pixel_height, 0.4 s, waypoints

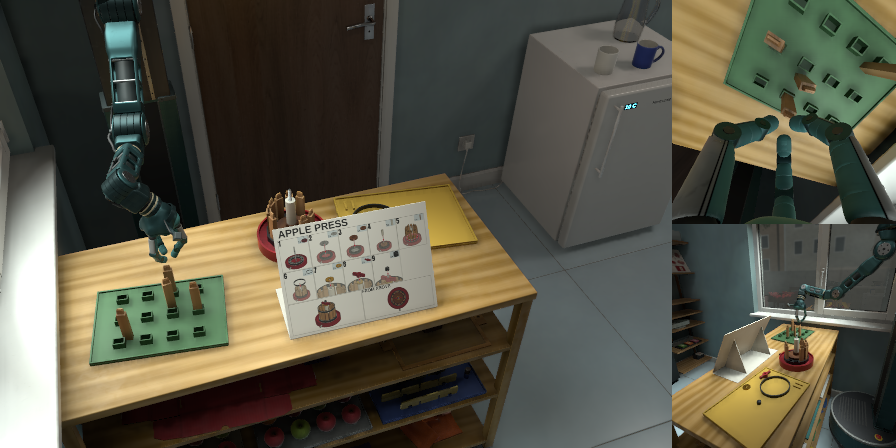R -449 1180 1249, 0 100 0, -98 0 -19, 16, tips 0 -16 153, 14 8 152, -14 8 152. Base. Camera 1344, 0 65 76, 100 1 0

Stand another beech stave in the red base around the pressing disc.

R169264119500500500501t500500499i500500500m500500500 B500500500
